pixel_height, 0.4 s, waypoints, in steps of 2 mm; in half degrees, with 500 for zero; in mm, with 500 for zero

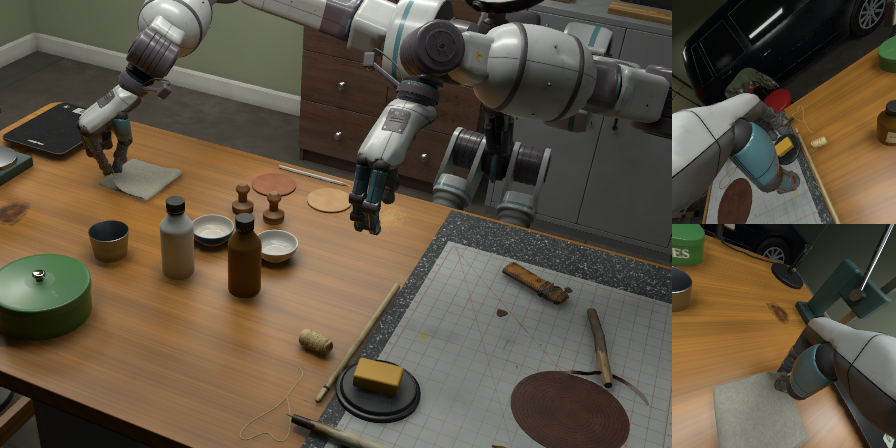R -415 882 1550, 4 100 1, -93 4 -36, 0, tips 22 44 154, 25 64 155, 9 54 80. L 107 688 1125, 0 100 -1, 42 1 91, 72, tips 21 -12 153, 30 -104 155, 6 -104 155. Camera 1840, 3 54 84, 100 -6 0

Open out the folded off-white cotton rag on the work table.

R108162482500498500500t502522493i504478491m500502498 L376206576500499500501t500500500i500499500m500500500
